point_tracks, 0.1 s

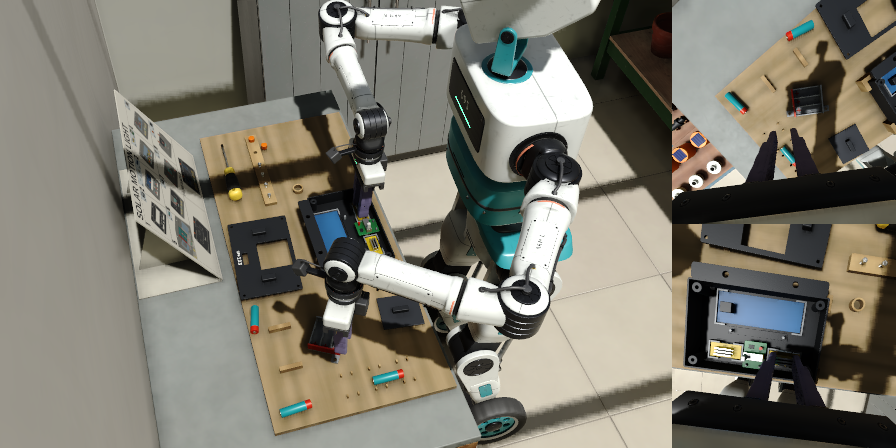R 58 -42 1867, -6 66 75, -27 -74 62, 29. L 14 227 1546, 0 65 76, 24 -74 63, 25. Base. Camera 2312, 0 -65 -76
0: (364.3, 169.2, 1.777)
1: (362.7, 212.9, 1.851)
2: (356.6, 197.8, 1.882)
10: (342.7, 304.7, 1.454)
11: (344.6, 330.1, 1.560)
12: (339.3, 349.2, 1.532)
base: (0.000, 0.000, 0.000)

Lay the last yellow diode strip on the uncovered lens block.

0: (361.4, 170.1, 1.778)
1: (361.8, 212.5, 1.855)
2: (356.5, 199.2, 1.882)
10: (342.7, 304.8, 1.454)
11: (344.6, 330.2, 1.560)
12: (339.3, 349.3, 1.532)
